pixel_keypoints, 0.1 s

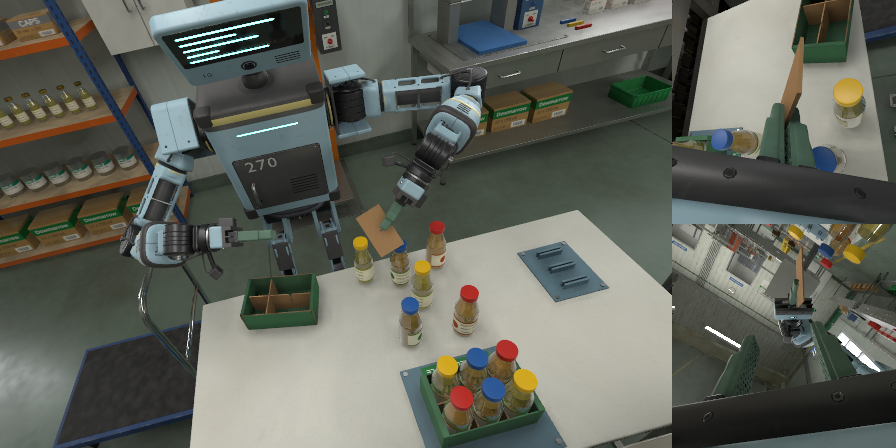R -156 25 839, 100 -6 2, -2 5 100, 53. L 120 1 880, -53 82 21, 7 -21 98, 2. Base. Camera 878, -15 -72 -68

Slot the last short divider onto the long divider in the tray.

R381519500430514500435515500 L558448510526505494526506502 B500500500
